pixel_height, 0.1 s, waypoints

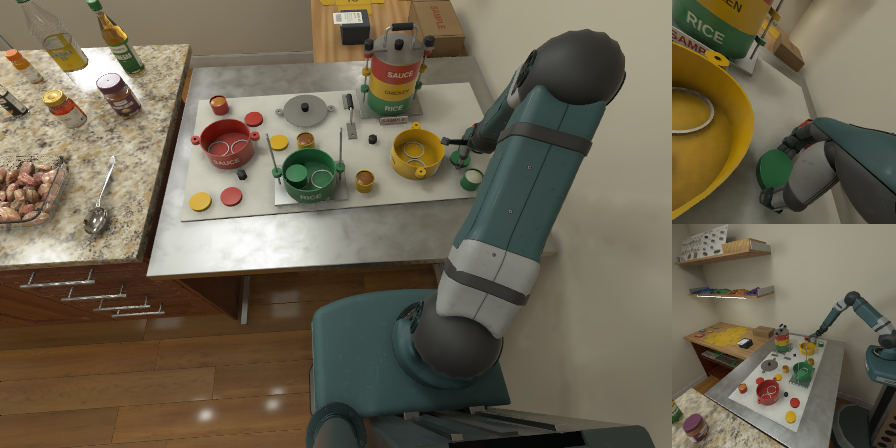R 379 739 618, 0 100 0, 39 0 92, 54, tips 15 13 124, 24 82 126, 6 82 125. Base. Head -4 62. Camera 764, 0 88 47, 100 0 0

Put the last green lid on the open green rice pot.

R462153040500500500485t500511499i499493500m500493499 B500500500 E504496
